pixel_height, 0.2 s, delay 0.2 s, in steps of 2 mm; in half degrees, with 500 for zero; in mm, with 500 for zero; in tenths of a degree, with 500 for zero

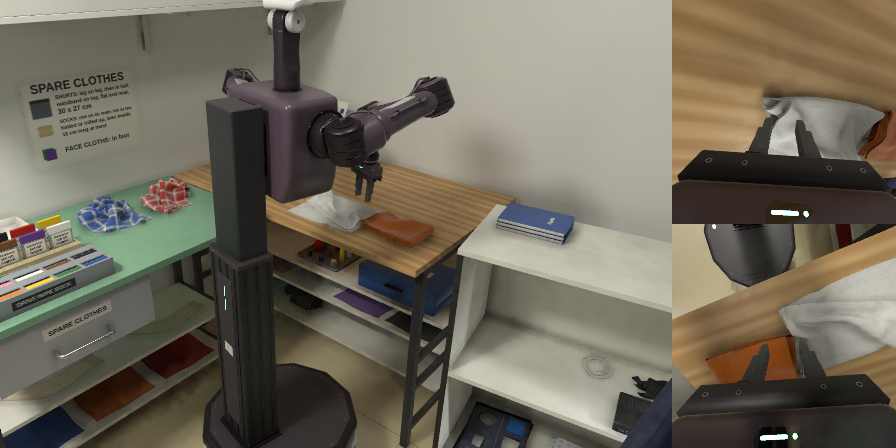R 105 724 1732, -8 99 7, -57 -10 81, 42. L -27 775 2011, 17 98 -12, 82 -21 -53, 32. Base. Camera 1661, 1 43 90, 100 -2 0

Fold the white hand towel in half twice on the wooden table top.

L321176449500474503506 B500500500
